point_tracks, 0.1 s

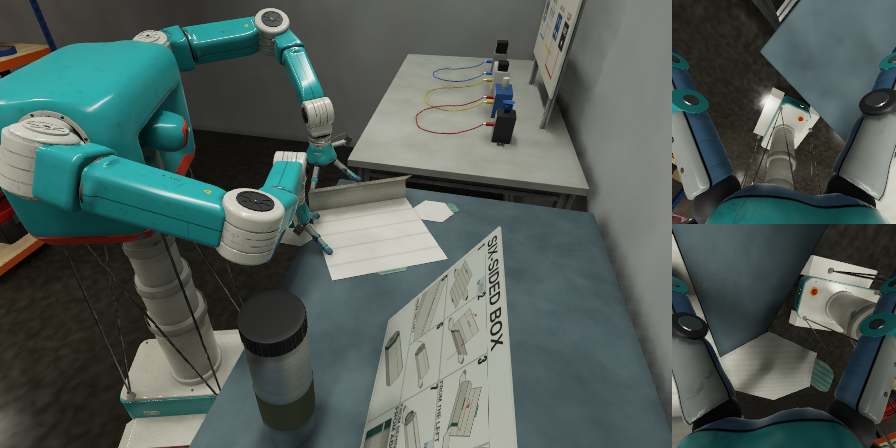R -105 48 999, -3 81 59, -86 -33 40, 126, tips 0 -105 99, 104 0 100, 0 104 100, -105 0 99. L -38 -126 1165, 4 75 66, 96 15 -24, 126, tips 0 105 99, 104 0 100, 0 -104 100, -104 0 101. Base. Camera 1430, -2 -80 -60
0: (291.3, 202.1, 0.928)
1: (317.4, 252.7, 0.969)
2: (269.7, 232.5, 1.028)
3: (0.000, -0.105, 0.099)
4: (0.104, 0.000, 0.100)
5: (0.000, 0.104, 0.100)
6: (-0.105, 0.000, 0.099)
10: (319.2, 143.6, 1.086)
11: (346.3, 183.0, 1.148)
12: (298.6, 176.6, 1.183)
13: (0.000, 0.105, 0.099)
14: (0.104, 0.000, 0.100)
15: (0.000, -0.104, 0.100)
16: (-0.104, 0.000, 0.101)
base: (0.000, 0.000, 0.000)

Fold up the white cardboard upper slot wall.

0: (292.9, 204.1, 0.932)
1: (317.1, 255.3, 0.973)
2: (269.6, 233.9, 1.030)
3: (0.000, -0.106, 0.098)
4: (0.106, 0.000, 0.099)
5: (0.000, 0.105, 0.098)
6: (-0.107, 0.000, 0.096)
10: (320.4, 144.8, 1.074)
11: (347.6, 184.6, 1.136)
12: (299.3, 178.1, 1.170)
14: (0.105, 0.000, 0.099)
15: (0.000, -0.105, 0.099)
16: (-0.109, 0.000, 0.093)
